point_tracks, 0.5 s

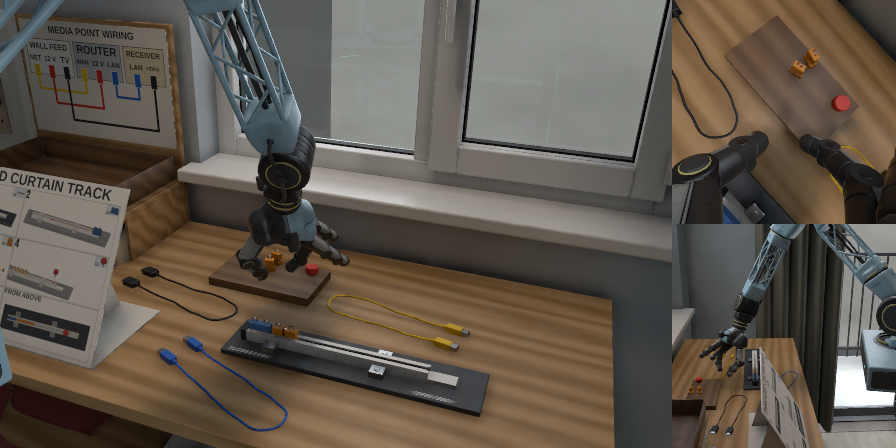R -109 80 1199, -12 66 74, 91 -22 34, 34, tips 0 -30 175, 30 125 157, 0 27 178, -30 122 160. Camera 666, 1 -91 -42
0: (280.2, 223.5, 1.110)
1: (262.6, 269.3, 1.189)
2: (289.9, 262.4, 1.208)
3: (0.000, -0.030, 0.175)
4: (0.030, 0.125, 0.157)
5: (0.000, 0.027, 0.178)
6: (-0.030, 0.122, 0.160)

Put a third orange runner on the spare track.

0: (256.5, 201.7, 1.198)
1: (253.8, 242.4, 1.291)
2: (280.6, 242.1, 1.286)
3: (0.000, -0.031, 0.176)
4: (0.030, 0.125, 0.156)
5: (0.000, 0.028, 0.178)
6: (-0.030, 0.125, 0.157)
